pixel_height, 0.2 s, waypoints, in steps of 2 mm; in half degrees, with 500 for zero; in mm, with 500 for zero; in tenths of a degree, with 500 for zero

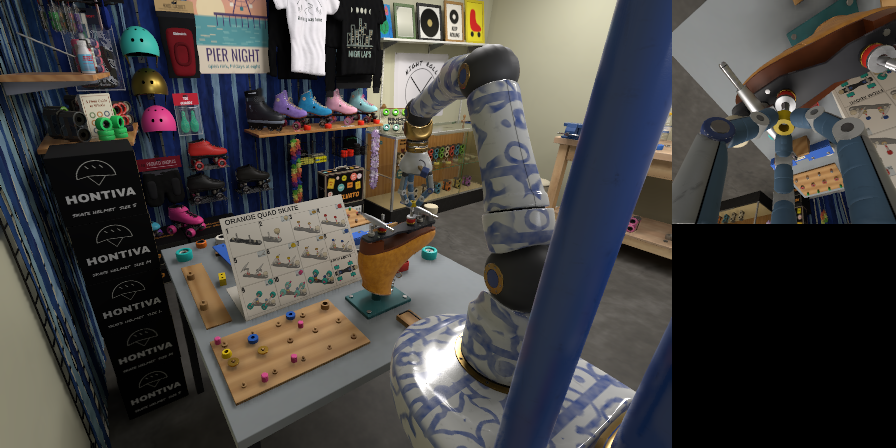R 227 353 974, 4 100 4, -89 2 45, 16, tips 0 -15 147, 13 8 146, -16 9 147. Base. Camera 1424, 0 40 92, 100 0 0

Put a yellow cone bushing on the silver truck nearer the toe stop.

R412201533500500500485t499510495i491494495m512491493 B500500500
